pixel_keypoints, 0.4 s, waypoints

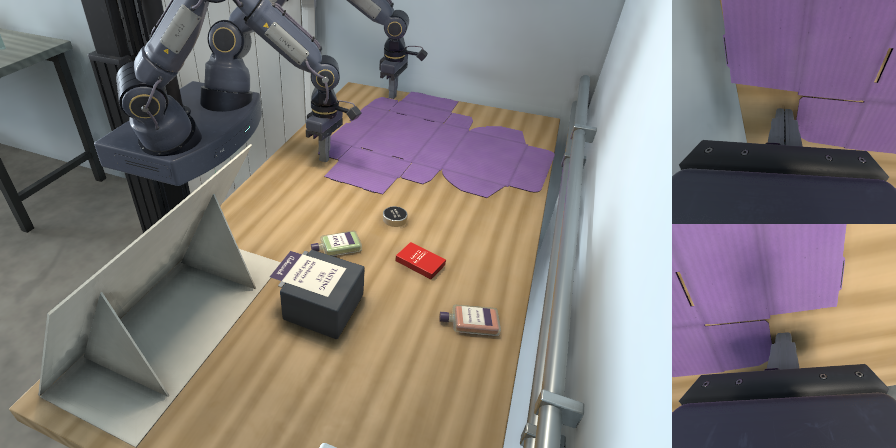R -31 -178 1310, -2 81 59, -48 51 -72, 0. L 185 -424 1619, 2 75 66, -48 59 -65, 0. Base. Camera 1459, 0 -78 -62

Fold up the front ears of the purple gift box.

R490332506491393508487399504 L556254496552310494556304498 B500500500
